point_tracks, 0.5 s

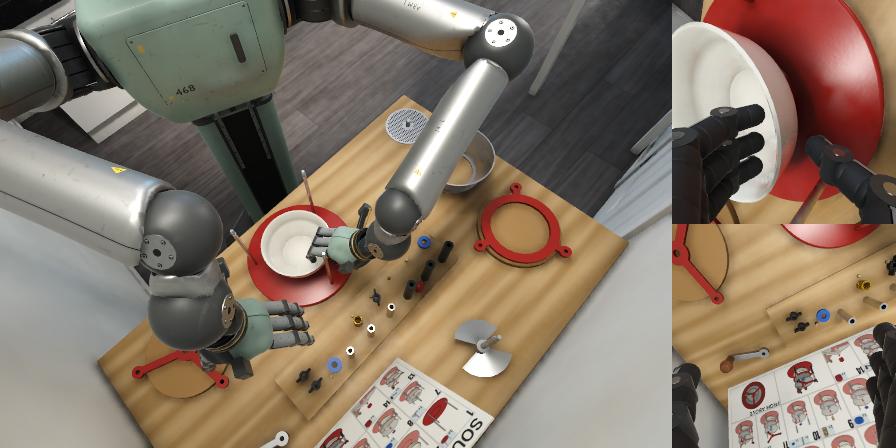R -118 179 579, 8 43 90, 92 -37 10, 126, tips 0 -75 145, 23 74 147, 0 74 147, -23 74 147. L -19 68 864, -46 19 87, 81 48 33, 31, tips 0 26 144, 23 -23 146, 0 -23 146, -23 -23 146. Base. Camera 873, -7 -43 -90
0: (229.8, 328.8, 0.471)
1: (208.6, 363.2, 0.572)
2: (301.4, 324.0, 0.586)
3: (0.000, -0.075, 0.145)
4: (0.023, 0.074, 0.147)
5: (0.000, 0.074, 0.147)
6: (-0.023, 0.074, 0.147)
10: (353.7, 246.3, 0.760)
11: (335.8, 258.9, 0.873)
12: (317.0, 248.4, 0.856)
13: (0.000, 0.026, 0.144)
14: (0.023, -0.023, 0.146)
15: (0.000, -0.023, 0.146)
16: (-0.023, -0.023, 0.146)
base: (0.000, 0.000, 0.000)

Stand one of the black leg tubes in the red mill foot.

0: (229.8, 328.8, 0.470)
1: (208.6, 363.2, 0.572)
2: (301.4, 324.0, 0.586)
10: (357.0, 241.4, 0.730)
11: (338.6, 255.4, 0.843)
12: (317.8, 243.7, 0.825)
13: (0.000, 0.027, 0.145)
14: (0.023, -0.025, 0.146)
15: (0.000, -0.025, 0.146)
16: (-0.023, -0.025, 0.146)
